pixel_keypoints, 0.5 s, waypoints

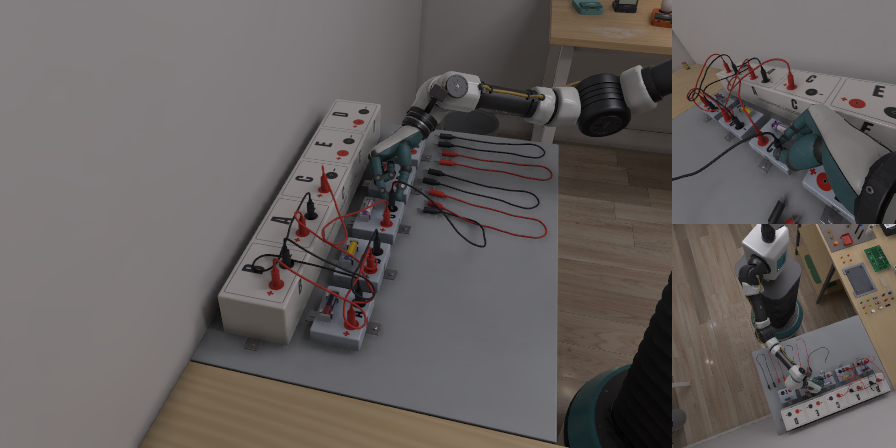R 107 -57 1184, 5 99 -12, -100 4 -3, 1, tips 16 36 125, 16 58 127, 6 45 63, -10 42 56, -22 42 51. Base. Camera 1576, -2 -78 -63

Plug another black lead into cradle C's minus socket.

R545367502556457503550458502t501524490i504477490m500500500r500501499l501500501 B500500500
